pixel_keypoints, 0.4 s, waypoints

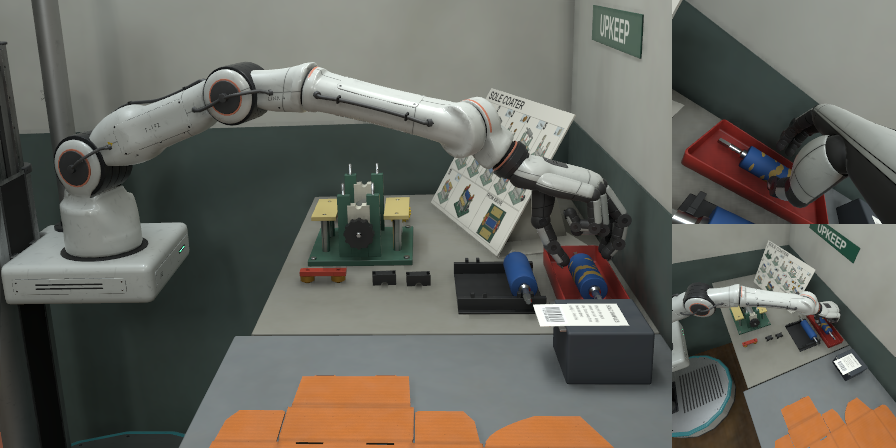R 413 45 1409, 28 93 25, 95 -24 -19, 49, tips 21 31 176, 34 101 178, 9 102 178, -14 57 91, -30 56 82. Base. Camera 532, -5 -96 -28

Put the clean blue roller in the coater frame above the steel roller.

R695422501675528502721524504t500498500i500502500m500502500r500500502l500500502 B500500500
